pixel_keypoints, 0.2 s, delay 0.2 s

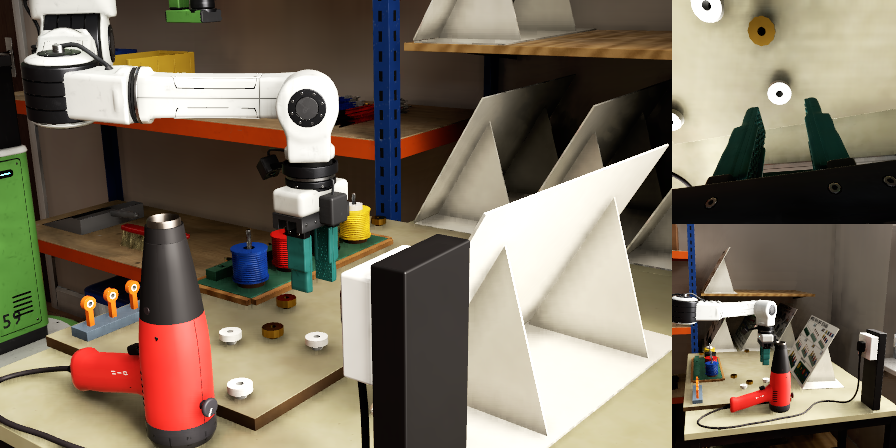R -28 67 1093, 3 96 29, 62 -24 75, 38. Base. Camera 484, -3 -96 -28

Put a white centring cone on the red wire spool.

R475476501464620500492599500 B500500500
